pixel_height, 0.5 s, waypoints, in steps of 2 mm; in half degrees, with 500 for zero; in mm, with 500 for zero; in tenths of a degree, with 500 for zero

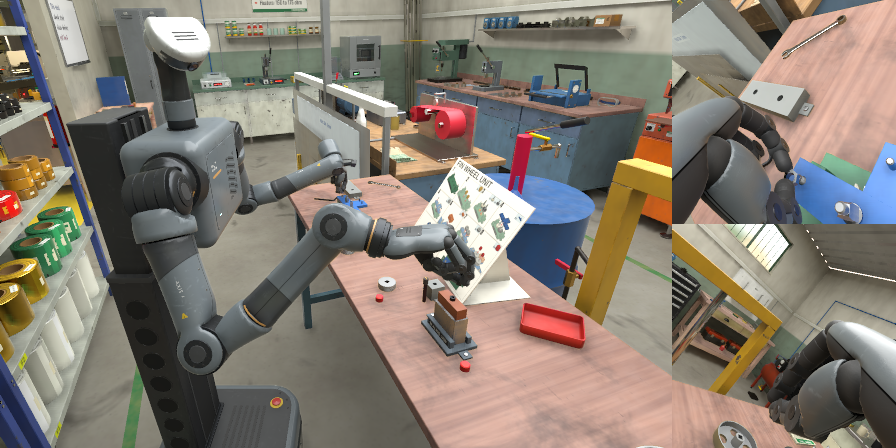R 195 368 542, 62 77 -15, 75 -64 -18, 0, tips 16 41 122, 24 52 125, 6 50 124, -13 41 61. L 3 581 1468, 0 100 0, -21 0 -98, 1, tips 18 -33 108, 25 -55 110, 6 -45 65, -13 -42 58. Base. Camera 1485, -1 44 90, 100 3 0

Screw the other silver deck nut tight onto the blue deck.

R459274559500500500500t501503499i500497499m500499499r500500500 L340191450500499499499t501495498i500504498m500500500r500501501 B500500500
